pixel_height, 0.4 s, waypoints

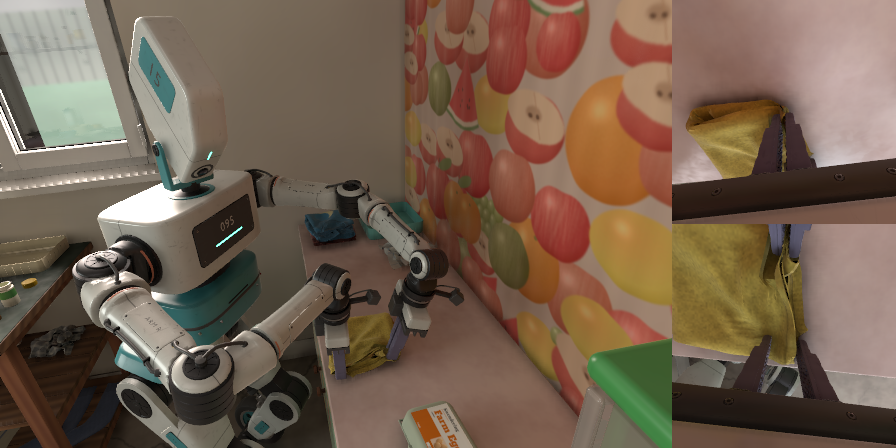R -42 685 683, -1 99 14, 5 14 -99, 37. L 81 671 703, -29 95 8, 5 10 -99, 6. Base. Camera 701, -3 43 90, 100 8 0

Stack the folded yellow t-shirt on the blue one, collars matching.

R339365011500499500494 L391351029500500499499 B500500500
